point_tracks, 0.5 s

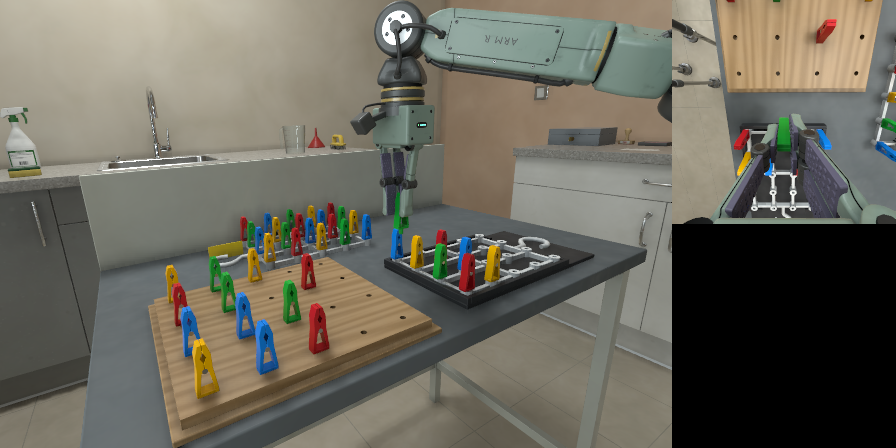R 103 -31 573, 3 96 26, -50 -21 84, 12. Camera 281, -4 -96 -27
0: (401.1, 124.8, 0.541)
1: (406.7, 204.9, 0.559)
2: (393.5, 201.5, 0.586)

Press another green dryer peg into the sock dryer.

0: (418.9, 134.1, 0.652)
1: (422.2, 200.3, 0.674)
2: (412.6, 198.0, 0.696)
